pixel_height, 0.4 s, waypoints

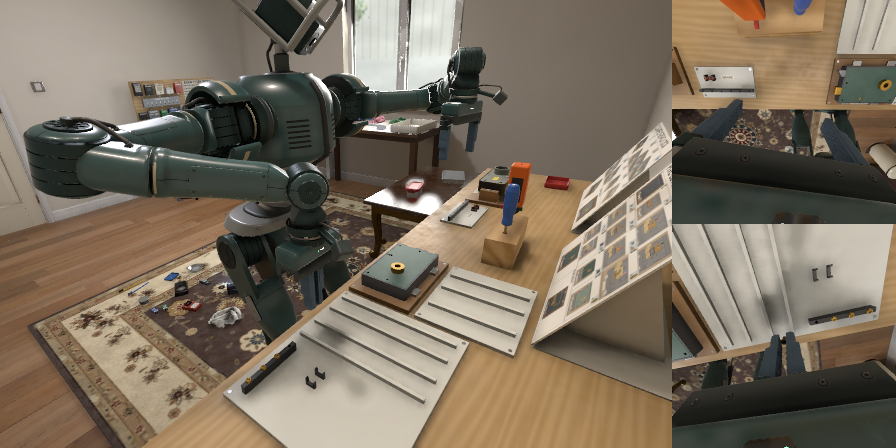R -53 370 492, -1 100 0, -61 0 -79, 8. L 307 209 884, -1 100 1, -77 0 -64, 110. Base. Camera 454, -1 42 91, 100 3 0

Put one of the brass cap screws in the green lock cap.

R368264084501500500492 L456150246 B500500500
